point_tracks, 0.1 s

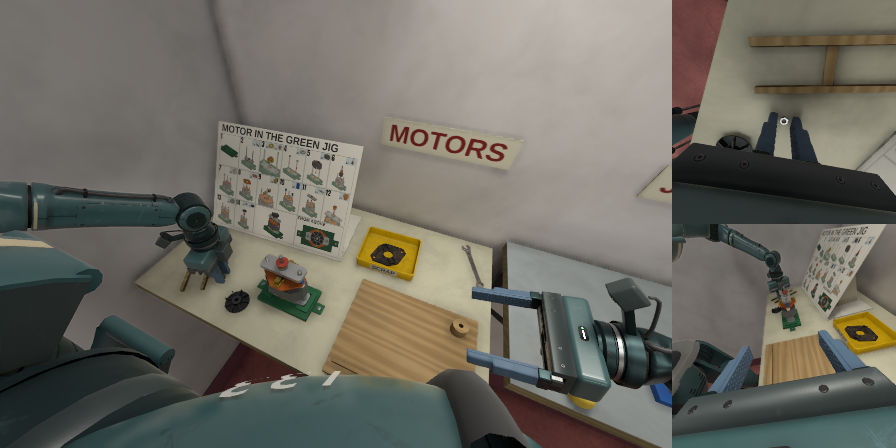R 204 141 368, -87 -5 50, 42 -63 66, 92. L -286 127 649, -1 72 69, 15 -68 71, 19. Base. Head 24 44. Camera 556, 0 -72 -69
0: (592.3, 346.1, 0.308)
1: (475.6, 360.2, 0.331)
2: (479.6, 290.4, 0.405)
10: (205.0, 241.2, 0.566)
11: (224.9, 267.0, 0.663)
12: (217.7, 279.8, 0.635)
base: (0.000, 0.000, 0.000)
head: (0.421, 0.768)

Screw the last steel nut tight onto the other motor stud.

0: (592.4, 346.2, 0.308)
1: (475.6, 360.3, 0.331)
2: (479.6, 290.5, 0.404)
10: (205.5, 241.2, 0.567)
11: (223.5, 270.0, 0.657)
12: (219.8, 276.5, 0.643)
head: (0.420, 0.766)
